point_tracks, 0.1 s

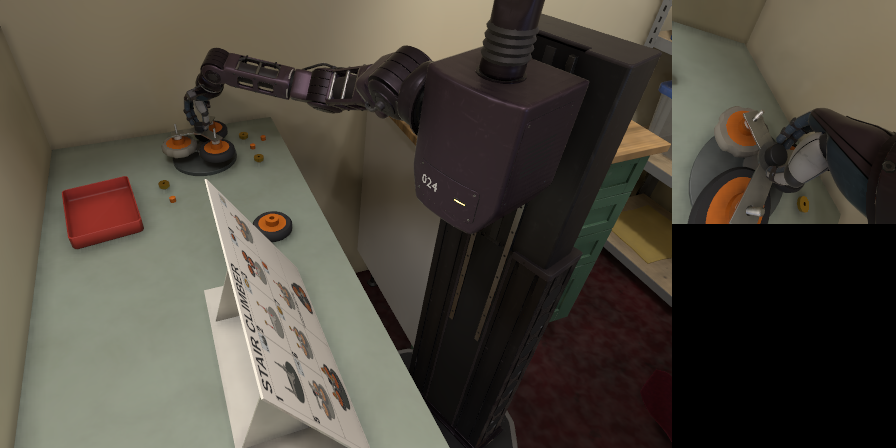R -353 -261 1273, -2 76 65, -75 -44 50, 32, tips 12 17 105, 20 61 105, 6 61 105, -8 34 55, -18 33 50. Base. Camera 746, 2 -76 -65
0: (190.6, 78.0, 1.196)
1: (204.8, 125.6, 1.260)
2: (192.5, 118.9, 1.286)
3: (0.012, 0.017, 0.105)
4: (0.020, 0.061, 0.105)
5: (0.006, 0.061, 0.105)
6: (-0.008, 0.034, 0.055)
7: (-0.018, 0.033, 0.050)
base: (0.000, 0.000, 0.000)

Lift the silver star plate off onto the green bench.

0: (191.0, 79.0, 1.198)
1: (203.9, 125.8, 1.265)
2: (193.9, 120.3, 1.286)
3: (0.012, 0.022, 0.105)
4: (0.020, 0.056, 0.105)
5: (0.006, 0.056, 0.105)
7: (-0.018, 0.033, 0.049)
